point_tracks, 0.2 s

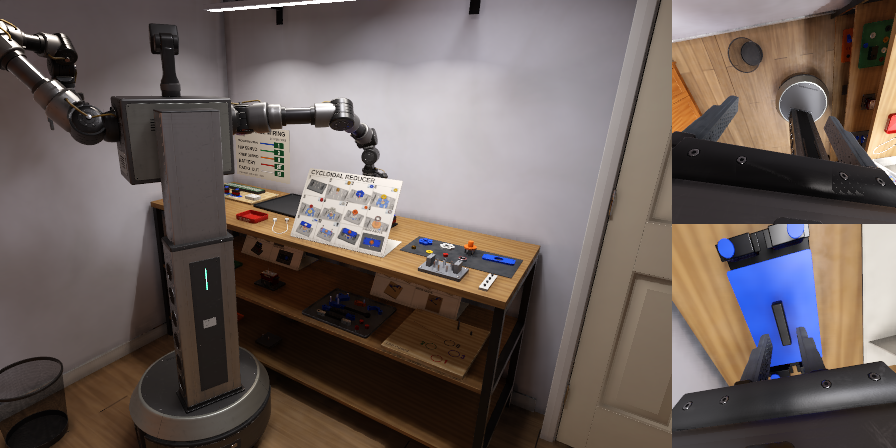R 146 -101 1957, -2 94 33, -56 26 -79, 32. L -993 -368 1623, -2 95 32, 82 -16 54, 110. Base. Camera 639, 2 -95 -32
0: (368.7, 174.7, 1.917)
1: (370.2, 199.5, 1.977)
2: (364.5, 202.0, 1.936)
10: (64.5, 91.5, 1.585)
11: (89.7, 124.2, 1.659)
12: (49.7, 125.7, 1.588)
base: (0.000, 0.000, 0.000)

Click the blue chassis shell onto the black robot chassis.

0: (366.7, 164.1, 1.883)
1: (369.9, 189.0, 1.954)
2: (360.8, 192.6, 1.891)
10: (64.1, 91.6, 1.584)
11: (89.5, 124.3, 1.658)
12: (49.4, 125.8, 1.588)
